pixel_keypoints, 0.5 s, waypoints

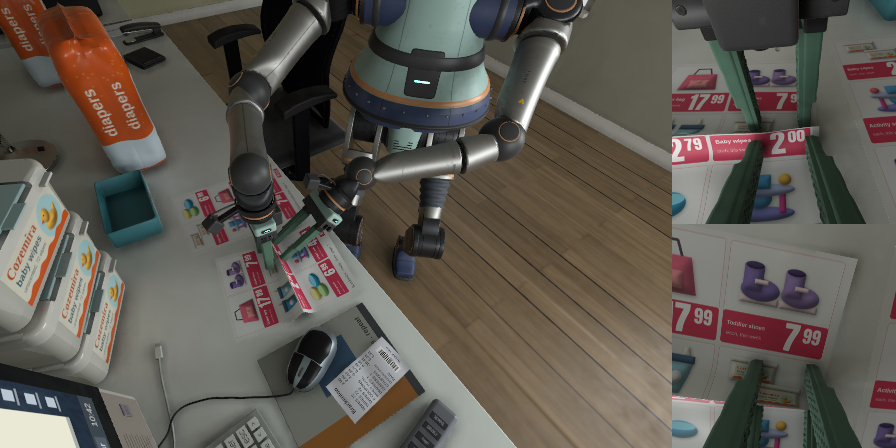R -147 66 757, -5 64 77, -47 -69 55, 35. L -114 49 770, -73 66 19, -48 -69 54, 35. Camera 645, 4 -63 -77

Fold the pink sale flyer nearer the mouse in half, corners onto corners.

R428488508438557510430532505 L485478502441522501451546505
